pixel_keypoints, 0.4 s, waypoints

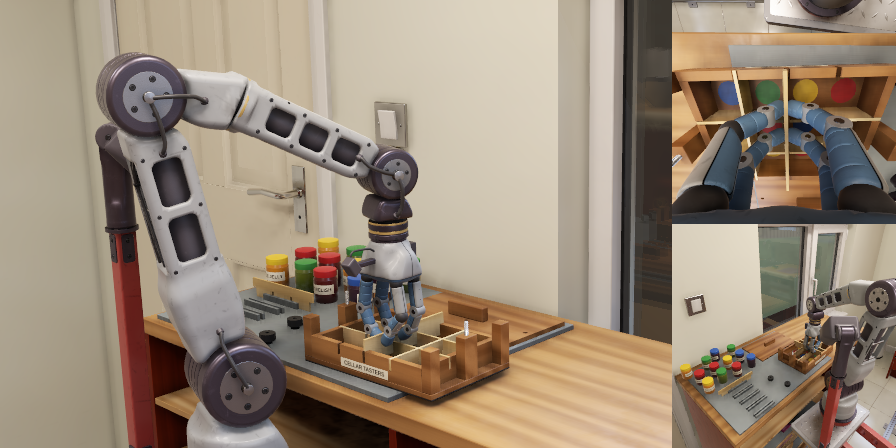R 86 167 1663, 5 97 22, -69 -13 72, 0, tips 19 -4 145, 18 9 146, -18 9 146, -18 -4 146. Base. Camera 601, -5 -97 -22

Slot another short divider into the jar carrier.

R551551502t500525484i500462472m500462473r500537473 B500500500
